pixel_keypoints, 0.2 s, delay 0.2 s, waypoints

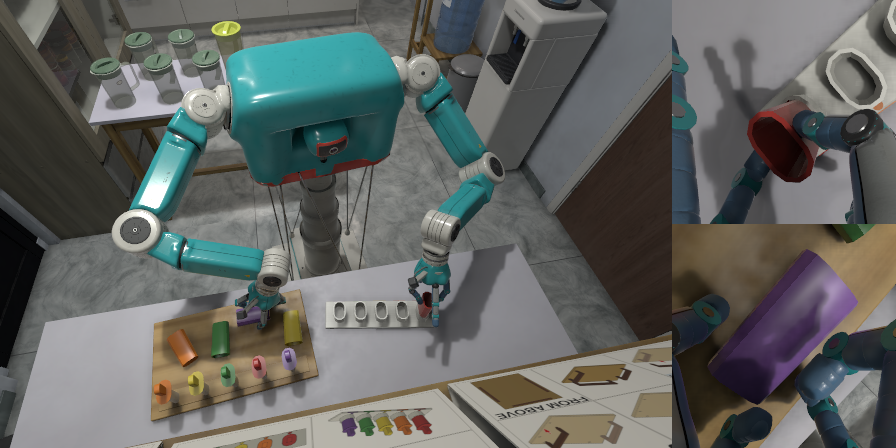R -209 226 963, -33 59 73, -20 -80 56, 56, tips 0 -50 123, 19 0 91, 0 19 123, -19 0 91. L 232 194 909, -1 87 50, -100 0 -2, 21, tips 0 17 123, 81 0 120, 0 -18 123, -81 0 120. Base. Camera 1732, 0 -57 -82

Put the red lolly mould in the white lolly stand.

R430594507423643508421607504t500500500i500500500m500501500r500500500 L597556505584613504595613504t500488494i504500497m500517491r496500497 B501500500
